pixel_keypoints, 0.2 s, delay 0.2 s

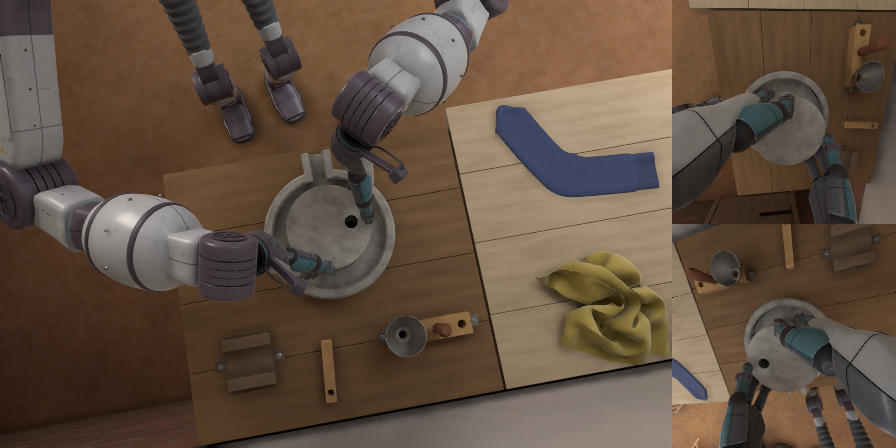R -25 -5 938, 57 -63 53, -15 55 82, 51, tips 78 115 104, 46 179 116, 4 194 121. L -28 -15 939, -62 69 38, -41 13 -90, 51, tips 78 -115 103, 46 -181 114, 2 -192 124. Camera 1881, 0 -14 -99

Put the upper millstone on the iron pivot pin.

R436568490480482487477511485t508496502i500496505m504495506 L531398502482477492496475489t507505503i500506507m504502504
